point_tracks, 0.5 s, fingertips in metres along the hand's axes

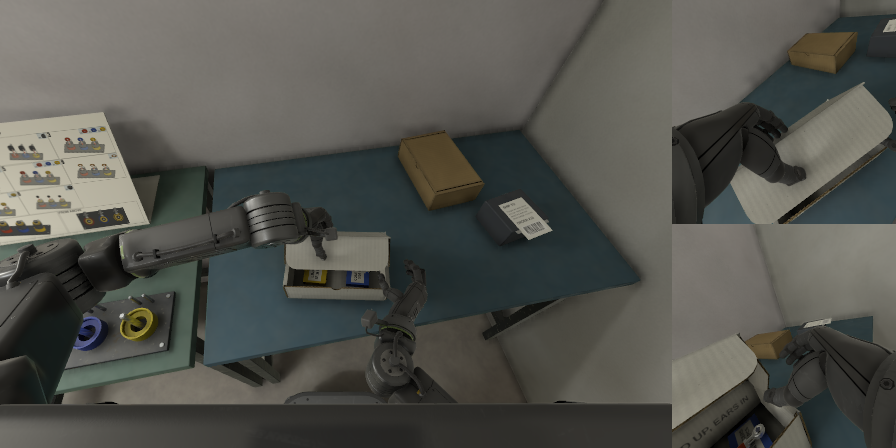R 125 100 624, -25 -49 84, 90 -43 1, 47, tips 12 9 105, 18 69 106, 3 68 106, -10 66 103, -24 70 92. L -22 37 609, 26 65 71, -14 75 -64, 54, tips 13 -7 105, 18 -73 106, 3 -73 105, -11 -72 102, -23 -74 92. Base. Head 0 56. Camera 704, 0 -56 -83
0: (422.6, 312.8, 0.524)
1: (380.1, 277.5, 0.624)
2: (408.6, 263.6, 0.625)
3 thumb: (0.012, 0.009, 0.105)
4 index: (0.018, 0.069, 0.106)
5 middle: (0.003, 0.068, 0.106)
6 ring: (-0.010, 0.066, 0.103)
7 little: (-0.024, 0.070, 0.092)
10: (304.9, 199.5, 0.524)
11: (321.5, 255.9, 0.585)
12: (327.2, 227.3, 0.633)
13 thumb: (0.013, -0.007, 0.105)
14 index: (0.018, -0.073, 0.106)
15 middle: (0.003, -0.073, 0.105)
16 ring: (-0.011, -0.072, 0.102)
17 little: (-0.023, -0.074, 0.092)
base: (0.000, 0.000, 0.000)
head: (-0.002, 0.978)

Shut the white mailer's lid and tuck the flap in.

0: (422.5, 312.6, 0.524)
1: (375.0, 279.7, 0.624)
2: (413.7, 260.9, 0.625)
3 thumb: (0.012, -0.003, 0.105)
4 index: (0.018, 0.081, 0.105)
5 middle: (0.003, 0.081, 0.105)
6 ring: (-0.010, 0.081, 0.102)
7 little: (-0.023, 0.082, 0.089)
10: (304.8, 199.8, 0.524)
11: (321.2, 257.2, 0.584)
12: (327.2, 226.5, 0.635)
13 thumb: (0.012, -0.003, 0.105)
14 index: (0.018, -0.074, 0.106)
15 middle: (0.003, -0.074, 0.105)
16 ring: (-0.011, -0.074, 0.102)
17 little: (-0.023, -0.076, 0.092)
